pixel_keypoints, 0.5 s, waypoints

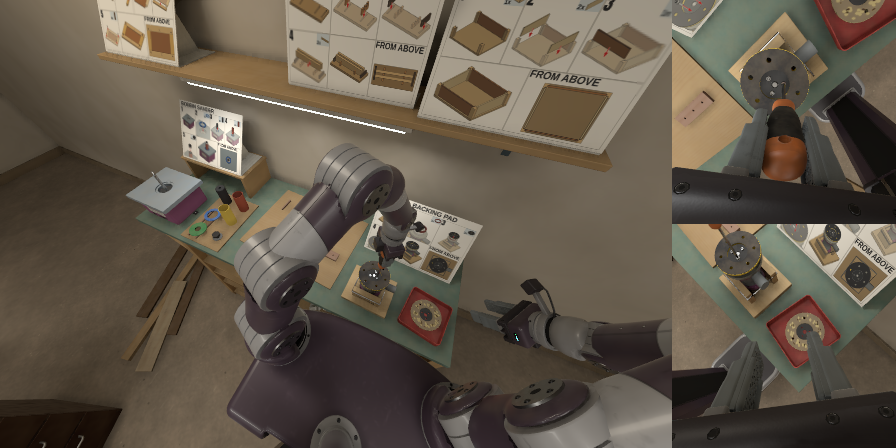R 381 224 576, -29 10 95, 87 -39 31, 44. L 159 112 732, 0 60 80, 19 78 -59, 33. Base. Camera 975, 0 -61 -80

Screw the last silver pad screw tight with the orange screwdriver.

R699651499 L553520500545553516549548484 B500500500
